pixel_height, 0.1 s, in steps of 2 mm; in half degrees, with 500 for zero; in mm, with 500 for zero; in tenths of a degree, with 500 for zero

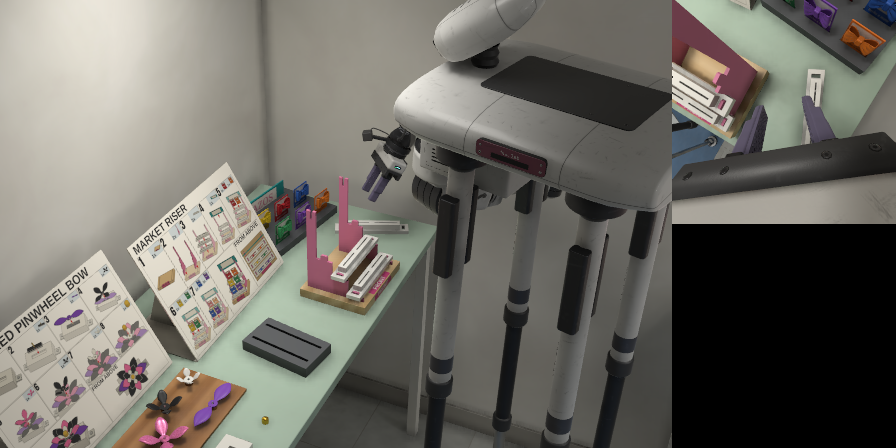R 89 1183 2000, -48 87 -14, -26 1 96, 44. Base. Camera 2113, 0 54 84, 100 0 0

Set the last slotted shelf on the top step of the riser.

R366196450501518500500
